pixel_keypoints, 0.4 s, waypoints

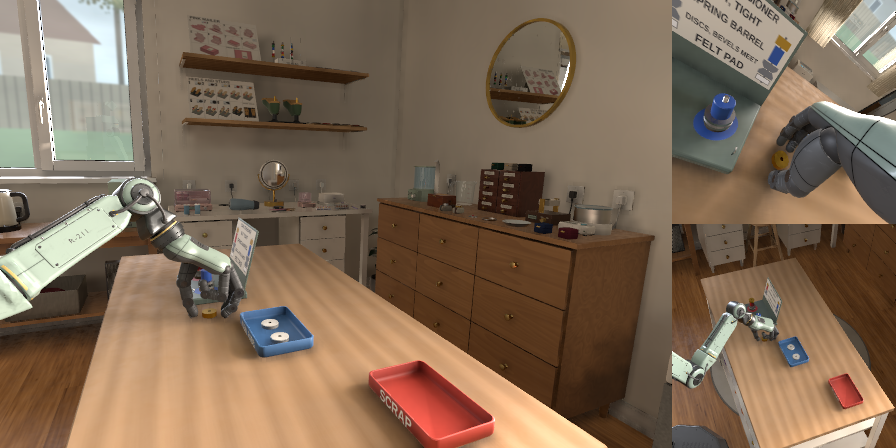R -262 175 831, -2 98 18, 97 -2 25, 44, tips 19 24 148, 31 87 150, 8 87 150, -13 48 77. Base. Camera 345, 2 -98 -18

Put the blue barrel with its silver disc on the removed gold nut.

R371523500359608501388606499t500501500i500500500m500500500r500500501 B500500500
